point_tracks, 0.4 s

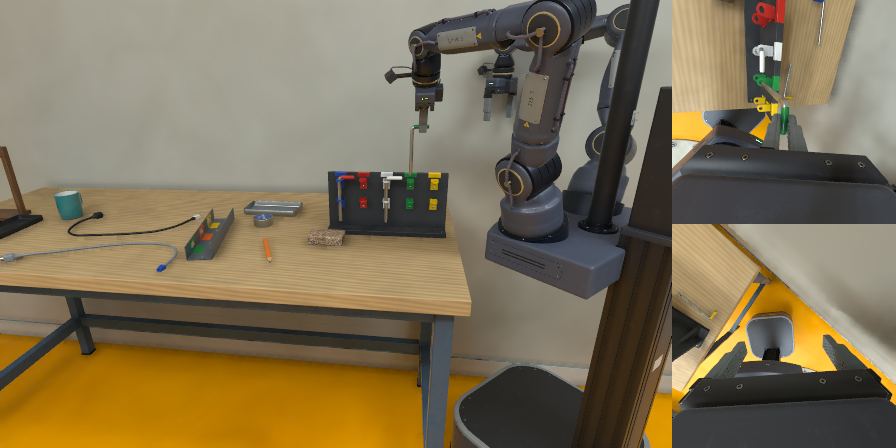R 547 -365 1414, 3 93 36, 82 -23 52, 110. L 234 -264 1132, 9 73 68, 14 -68 72, 10. Base. Camera 1335, -3 -93 -36
0: (501.4, 77.0, 1.371)
1: (485.1, 116.5, 1.380)
2: (509.1, 113.0, 1.448)
10: (424.2, 82.5, 1.050)
11: (421.8, 122.3, 1.142)
12: (421.9, 128.0, 1.121)
base: (0.000, 0.000, 0.000)

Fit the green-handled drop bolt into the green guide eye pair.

0: (501.3, 77.0, 1.371)
1: (485.1, 116.5, 1.380)
2: (509.1, 112.9, 1.448)
10: (423.8, 89.6, 1.056)
11: (421.4, 129.6, 1.145)
12: (421.4, 133.5, 1.131)
